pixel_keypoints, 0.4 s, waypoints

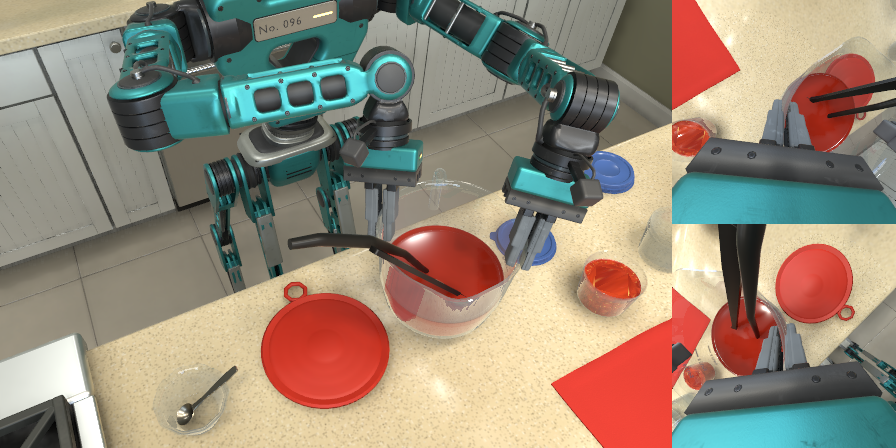R 62 7 784, 1 92 40, -95 -11 28, 11. L 241 42 751, -22 87 43, -96 -27 6, 9. Camera 773, -1 -66 -75

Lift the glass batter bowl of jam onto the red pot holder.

R437409447450543451436540447 L609455446571580448587587448
